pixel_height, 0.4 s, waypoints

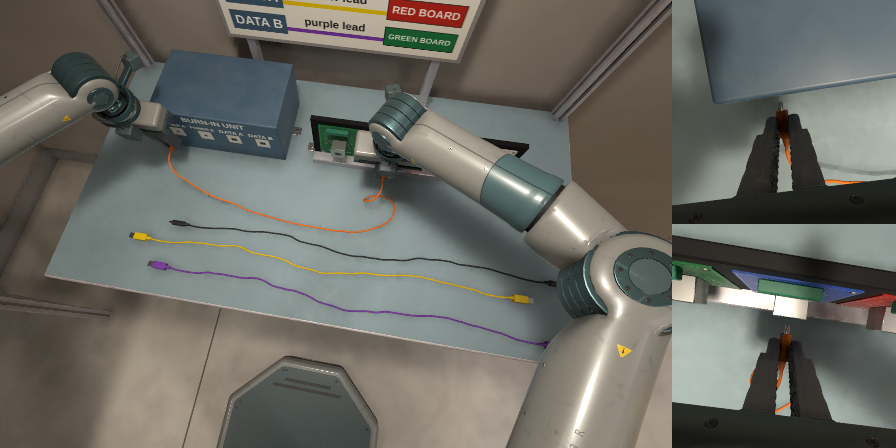R 96 689 361, 4 98 20, 99 0 -16, 12. L -397 690 446, 4 98 21, 98 0 -17, 11. Base. Camera 769, -2 94 33, 100 2 0

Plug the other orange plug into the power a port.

R383168080500500500488 L172138079500500500489 B500500500
